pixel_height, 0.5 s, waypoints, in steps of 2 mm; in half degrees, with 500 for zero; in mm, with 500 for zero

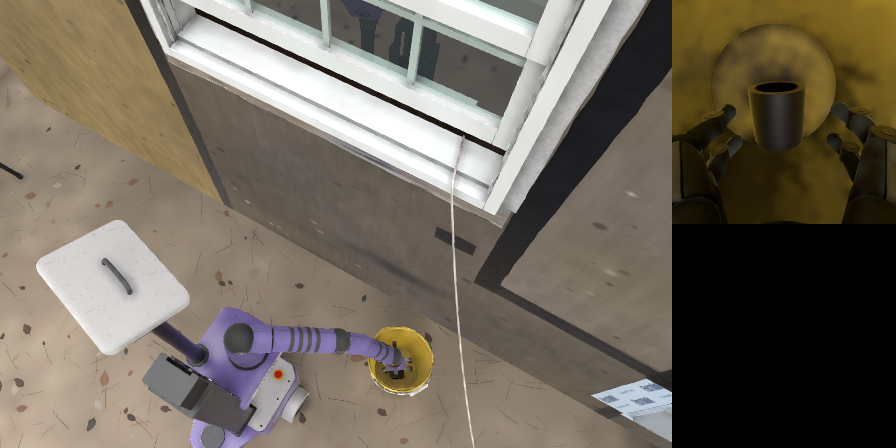R 201 2581 442, 14 99 0, 99 -14 2, 95, tips 18 -56 147, 18 55 147, -18 55 147, -18 -55 147. Camera 2676, -3 91 41, 100 3 0

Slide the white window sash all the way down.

R399361114500500500501t500500500i500501500m500501500r500500500
